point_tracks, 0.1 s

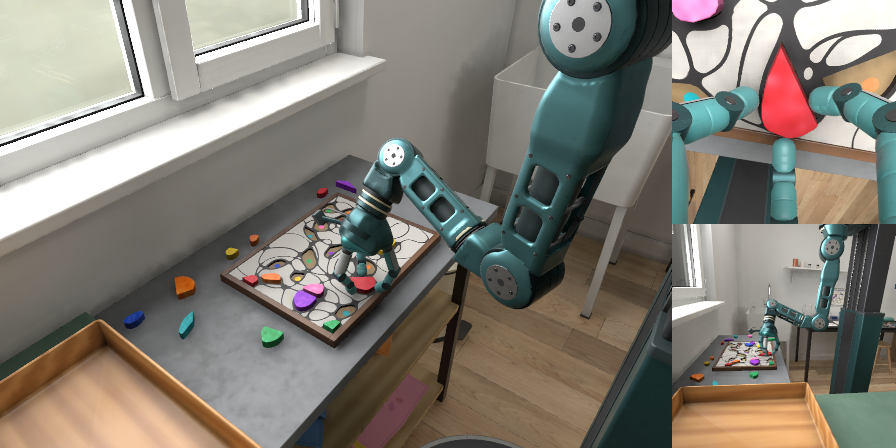R 54 107 934, 1 81 58, 81 -34 47, 42, tips 0 -30 153, 25 15 152, -25 15 153. Base. Camera 1447, -1 -81 -58
0: (365.2, 228.0, 0.865)
1: (350.4, 286.3, 0.920)
2: (376.4, 273.2, 0.949)
3: (0.000, -0.030, 0.153)
4: (0.025, 0.015, 0.152)
5: (-0.025, 0.015, 0.153)
base: (0.000, 0.000, 0.000)

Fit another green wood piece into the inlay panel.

0: (365.8, 224.9, 0.862)
1: (351.0, 283.6, 0.917)
2: (376.9, 270.3, 0.946)
4: (0.026, 0.015, 0.152)
5: (-0.025, 0.014, 0.153)
